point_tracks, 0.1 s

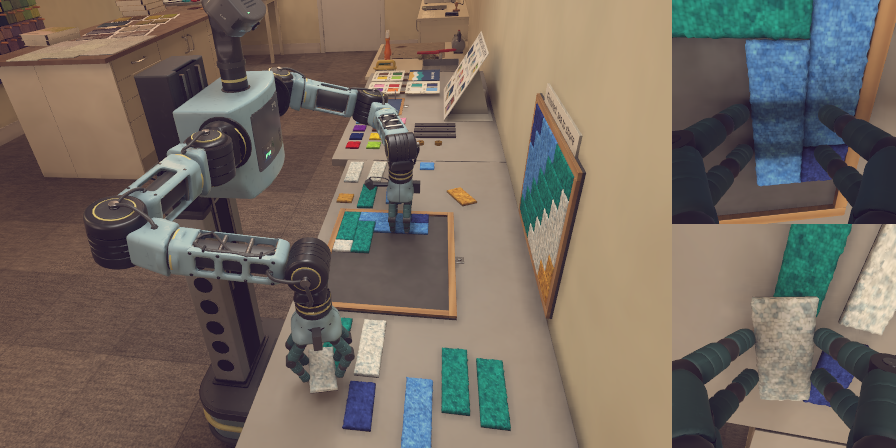R -26 250 841, 7 85 53, 99 -11 4, 43, tips 19 -29 131, 19 30 131, -19 30 131, -19 -29 131. L 173 -12 1268, 9 78 62, 18 -62 76, 51, tips 19 33 131, 19 -34 131, -19 -34 131, -19 34 131. Base. Camera 711, -7 -84 -53
0: (313.9, 313.5, 0.777)
1: (302.7, 366.0, 0.839)
2: (338.0, 361.7, 0.842)
3: (0.019, -0.029, 0.131)
4: (0.019, 0.030, 0.131)
5: (-0.019, 0.030, 0.131)
6: (-0.019, -0.029, 0.131)
10: (399.6, 181.3, 1.193)
11: (400.7, 210.6, 1.295)
12: (398.7, 227.1, 1.241)
13: (0.019, 0.033, 0.131)
14: (0.019, -0.034, 0.131)
15: (-0.019, -0.034, 0.131)
16: (-0.019, 0.034, 0.131)
base: (0.000, 0.000, 0.000)

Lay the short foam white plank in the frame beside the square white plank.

0: (320.5, 285.1, 0.826)
1: (313.8, 338.0, 0.885)
2: (338.4, 331.1, 0.895)
3: (0.019, -0.024, 0.130)
4: (0.019, 0.023, 0.130)
5: (-0.019, 0.023, 0.130)
6: (-0.019, -0.023, 0.130)
10: (397.7, 171.0, 1.190)
11: (397.2, 201.5, 1.292)
12: (398.2, 217.6, 1.236)
13: (0.019, 0.034, 0.131)
14: (0.019, -0.035, 0.131)
